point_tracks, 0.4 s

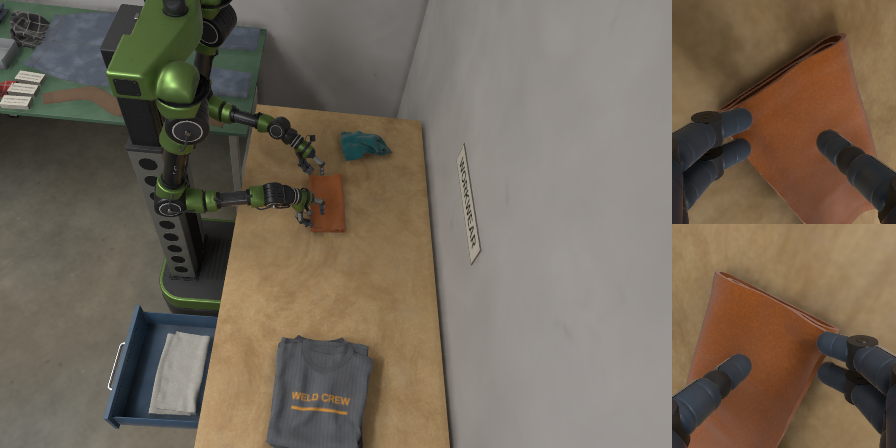R -81 -28 1913, 37 52 77, -80 59 -1, 44, tips 0 -31 145, 12 30 146, -12 30 146. L -84 -219 2043, 36 64 68, 79 17 -59, 44, tips 0 31 145, 12 -30 146, -12 -30 146. Base. Camera 2432, 10 -56 -82
0: (300.9, 198.5, 1.821)
1: (320.8, 210.9, 1.914)
2: (307.4, 220.8, 1.913)
3: (0.000, -0.031, 0.145)
4: (0.012, 0.030, 0.146)
5: (-0.012, 0.030, 0.146)
10: (302.9, 148.2, 1.962)
11: (320.7, 170.7, 2.024)
12: (308.8, 168.9, 2.062)
13: (0.000, 0.031, 0.145)
14: (0.012, -0.030, 0.146)
15: (-0.012, -0.030, 0.146)
base: (0.000, 0.000, 0.000)

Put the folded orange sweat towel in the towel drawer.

0: (301.7, 198.0, 1.818)
1: (321.6, 210.5, 1.911)
2: (308.2, 220.3, 1.910)
4: (0.012, 0.031, 0.146)
10: (303.6, 147.6, 1.959)
11: (321.5, 170.1, 2.021)
12: (309.5, 168.4, 2.059)
13: (0.000, 0.032, 0.145)
14: (0.012, -0.030, 0.147)
15: (-0.012, -0.031, 0.147)
